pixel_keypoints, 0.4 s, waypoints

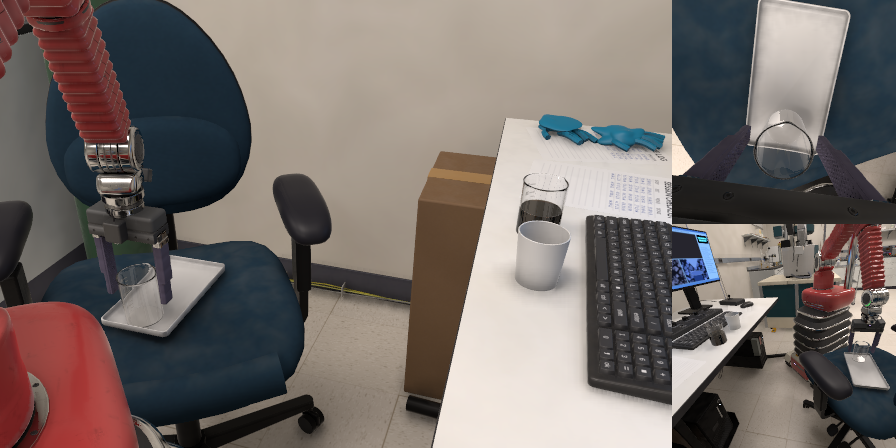R -359 121 1115, 0 89 46, 96 14 -26, 100. Camera 1247, 1 -88 -47

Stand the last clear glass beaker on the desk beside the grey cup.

R294515502282594500328608505
